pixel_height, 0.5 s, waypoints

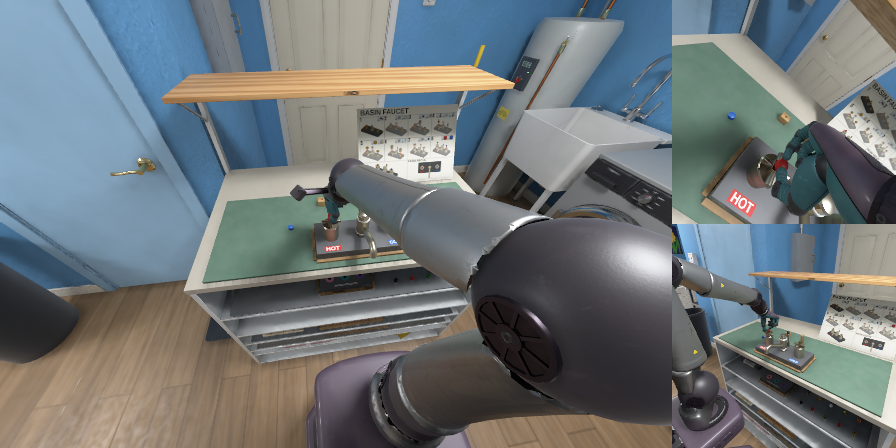R -13 455 470, 0 100 0, -23 0 97, 5, tips 18 32 107, 18 59 108, 7 45 63, -10 43 56, -22 42 51. Base. Head -7 46. Camera 580, 0 72 70, 100 0 0

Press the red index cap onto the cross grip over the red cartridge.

R331218115500501500495t502515491i503485491m500500500r500500500l500500500 B500500500
